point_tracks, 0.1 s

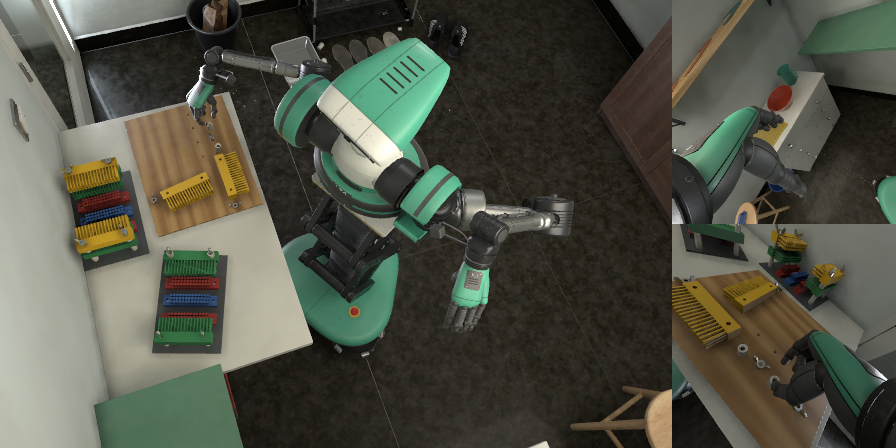R -434 -356 1992, 8 55 83, -73 60 -33, 17, tips 15 25 124, 15 70 125, 7 44 74, -10 41 66, -22 39 59. L 267 178 1352, -8 41 91, 19 -89 42, 96, tips 15 12 123, 21 -106 124, 4 -106 125, -13 -107 122, -28 -104 102. Base. Camera 1766, 7 -41 -91
0: (196.9, 91.7, 1.892)
1: (211.1, 114.8, 1.998)
2: (202.3, 120.8, 1.986)
3: (0.015, 0.025, 0.124)
4: (0.015, 0.070, 0.125)
5: (0.007, 0.044, 0.074)
6: (-0.010, 0.041, 0.066)
7: (-0.022, 0.039, 0.059)
10: (465.8, 283.9, 1.243)
11: (453.9, 277.3, 1.376)
12: (448.4, 324.9, 1.327)
13: (0.015, 0.012, 0.123)
14: (0.021, -0.106, 0.124)
15: (0.004, -0.106, 0.125)
16: (-0.013, -0.107, 0.122)
17: (-0.028, -0.104, 0.102)
base: (0.000, 0.000, 0.000)

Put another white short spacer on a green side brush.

0: (197.9, 92.6, 1.906)
1: (211.6, 115.5, 2.012)
2: (202.9, 121.4, 2.000)
5: (0.007, 0.043, 0.074)
7: (-0.021, 0.039, 0.059)
10: (465.6, 284.1, 1.243)
11: (453.8, 277.4, 1.376)
12: (448.2, 325.1, 1.327)
